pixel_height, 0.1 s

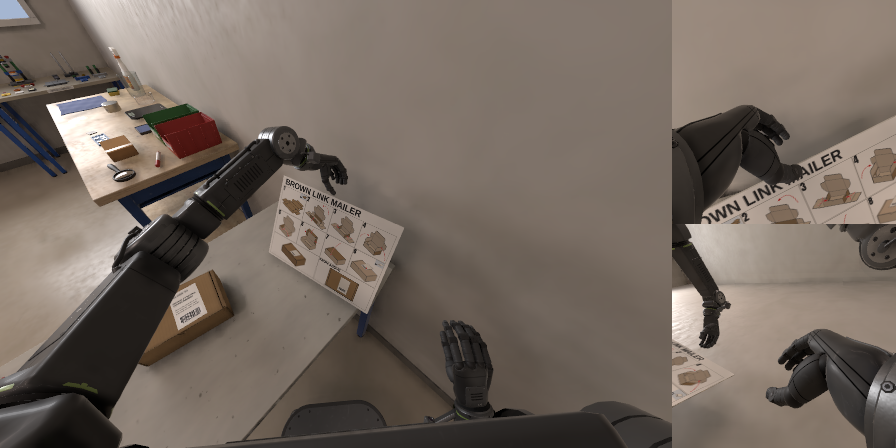R 220 474 144, -5 8 100, -11 -99 7, 35, tips 12 16 104, 17 63 106, 3 63 105, -11 64 103, -23 66 92. L 6 386 498, 38 91 -18, -56 7 -83, 38, tips 12 -14 104, 17 -64 105, 3 -64 105, -11 -65 102, -23 -66 92. Base. Camera 702, 0 74 68, 100 0 0

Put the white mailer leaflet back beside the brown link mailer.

R445331227500500500501t500500500i500500500m500500500r500500500l500500500 L336194284500500500497t500497500i500502500m500503500r500502500l500502500 B500500500
